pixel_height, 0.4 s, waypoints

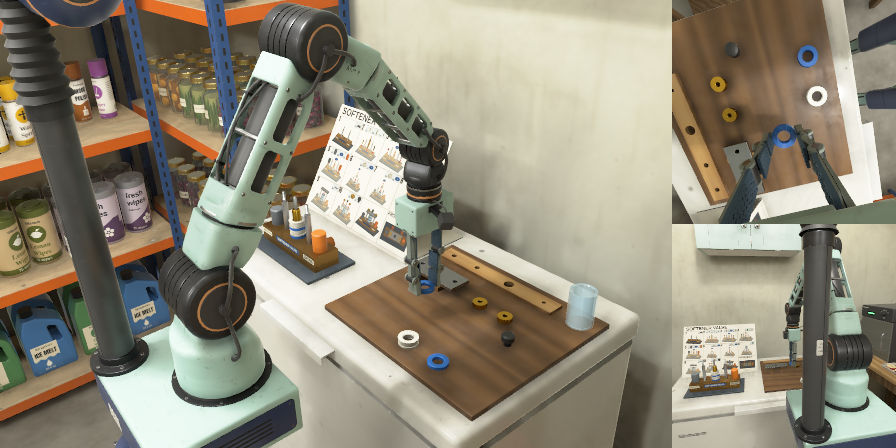R 129 683 1049, 0 100 0, -81 0 -59, 38. Base. Camera 784, -3 46 89, 100 7 0

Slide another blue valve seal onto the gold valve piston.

R372235145500500501462 B500500500
